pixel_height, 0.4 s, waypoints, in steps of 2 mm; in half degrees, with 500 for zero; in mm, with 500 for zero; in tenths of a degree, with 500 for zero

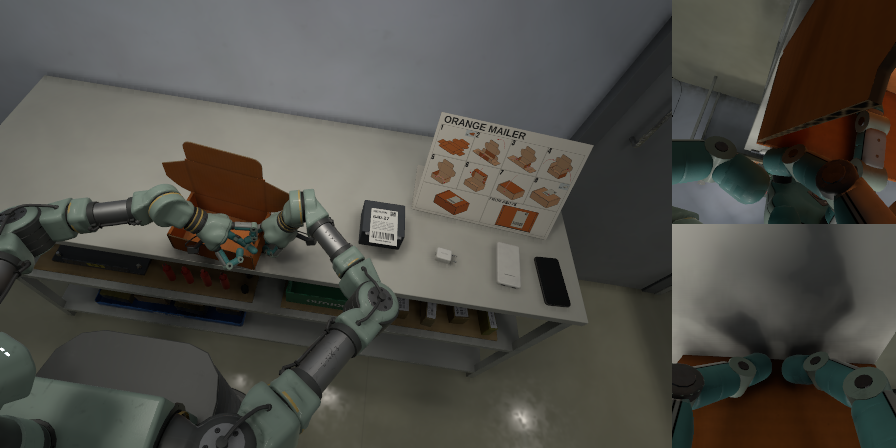R -114 932 528, -45 89 6, -57 -23 -79, 15, tips 0 -18 145, 10 2 145, -16 8 146. L -133 873 478, 75 66 -7, -42 55 72, 14, tips 0 -7 142, 16 -9 108, -17 -9 108. Base. Camera 1754, 8 84 54, 100 -9 0

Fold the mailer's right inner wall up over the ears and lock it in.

R263243411500500500493t500502499i495501498m507497497 L252252435499500502510t500530513i500500500m500500500 B500500500
